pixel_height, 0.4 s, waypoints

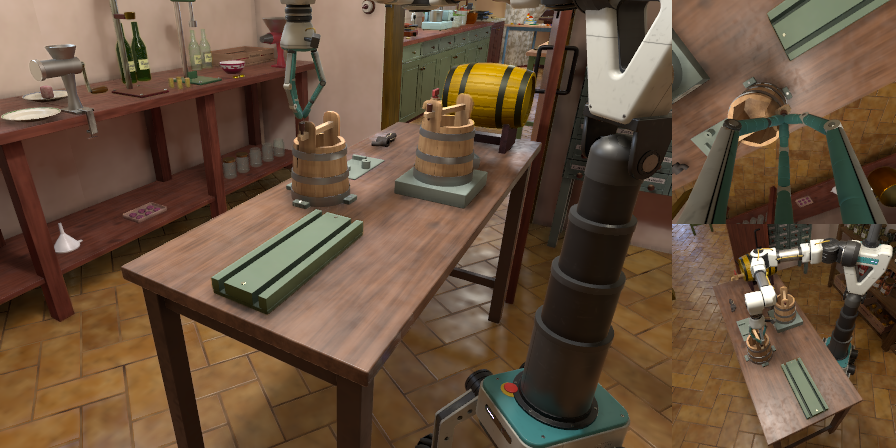R -84 274 1140, 0 100 0, -100 0 2, 0, tips 0 -6 200, 6 3 201, -5 3 201. Base. Camera 517, 0 45 89, 100 0 0

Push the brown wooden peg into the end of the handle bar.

R301118228t500507498i492496497m506497497
